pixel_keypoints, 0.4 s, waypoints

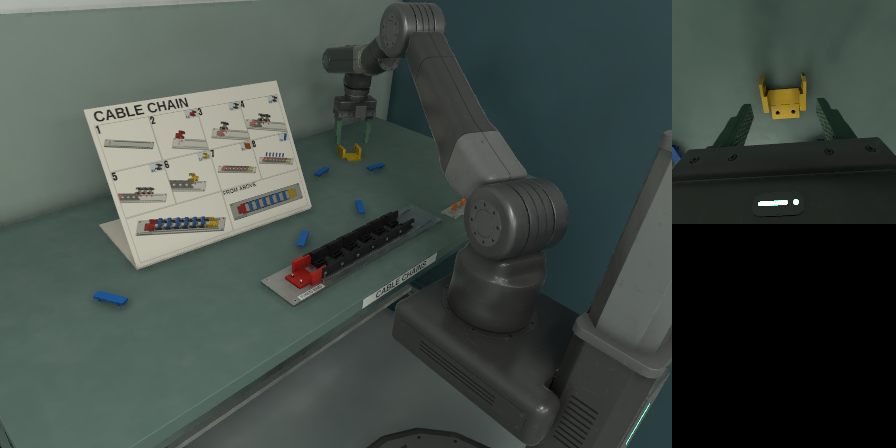R 45 -244 1458, -8 85 51, 94 -11 33, 76. Base. Camera 593, 8 -85 -52

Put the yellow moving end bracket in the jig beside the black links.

R518325509498388509529384508 B500500500
